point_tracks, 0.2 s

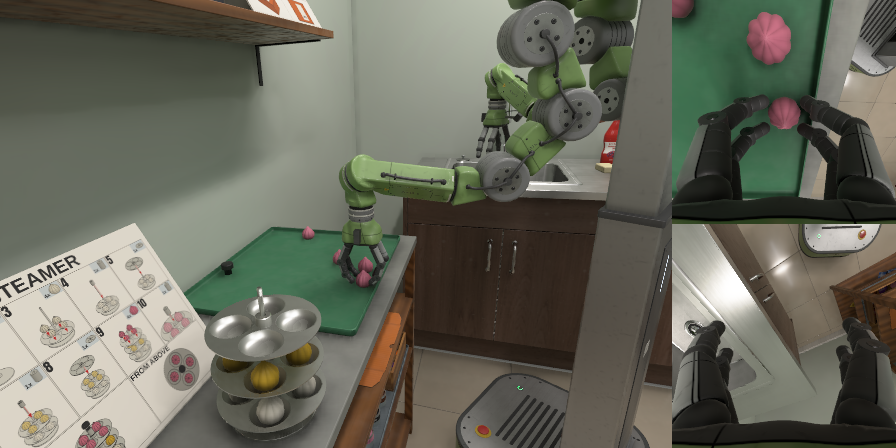R 570 -262 1478, 5 94 33, -73 26 -63, 126, tips 18 -74 147, 18 74 147, -18 74 147, -18 -74 147. L 68 127 1005, 5 94 33, 95 6 -31, 34, tips 19 25 147, 18 -25 146, -18 -25 146, -18 25 146. Base. Camera 490, -5 -94 -33
0: (495.3, 116.4, 1.438)
1: (502.2, 147.6, 1.524)
2: (482.6, 153.7, 1.432)
3: (0.018, -0.074, 0.147)
4: (0.018, 0.074, 0.147)
5: (-0.018, 0.074, 0.147)
6: (-0.018, -0.074, 0.147)
10: (360.8, 229.0, 0.965)
11: (373.1, 275.7, 0.997)
12: (352.0, 273.7, 1.014)
13: (0.019, 0.025, 0.147)
14: (0.018, -0.025, 0.146)
15: (-0.018, -0.025, 0.146)
16: (-0.018, 0.025, 0.146)
base: (0.000, 0.000, 0.000)

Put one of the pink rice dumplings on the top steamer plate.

0: (495.2, 116.4, 1.438)
1: (502.1, 147.6, 1.524)
2: (482.5, 153.7, 1.432)
10: (360.7, 229.0, 0.965)
11: (369.6, 275.4, 1.000)
12: (355.3, 274.0, 1.011)
13: (0.019, 0.013, 0.146)
14: (0.018, -0.015, 0.146)
15: (-0.018, -0.015, 0.146)
16: (-0.018, 0.014, 0.146)
